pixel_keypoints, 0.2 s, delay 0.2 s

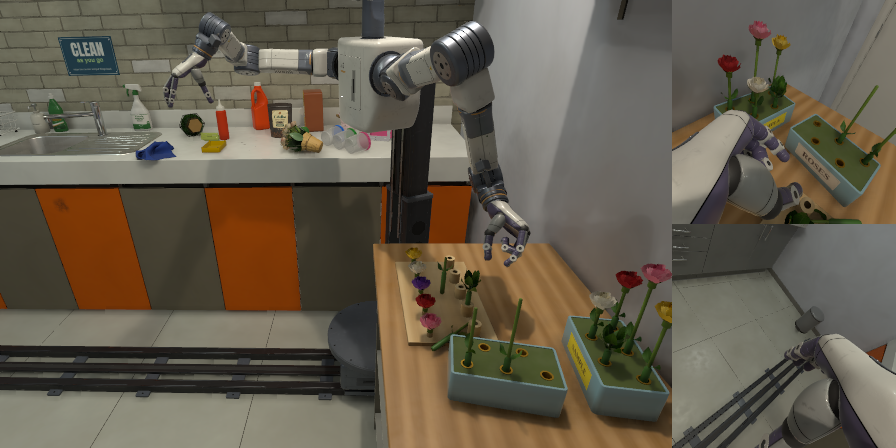R -441 -372 1276, 2 89 45, -92 19 -33, 96, tips 15 -12 123, 21 106 124, 4 106 125, -13 107 122, -28 104 102. L 358 75 925, -44 87 -21, -79 -26 56, 14, tips 15 -26 124, 15 -68 125, 6 -43 74, -10 -41 66, -22 -39 59. Camera 670, -2 -89 -45

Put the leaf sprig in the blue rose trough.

R347253500374313500335319500 L663493581640554578651560583t500500500i500500500m500500500r500500500l500500500
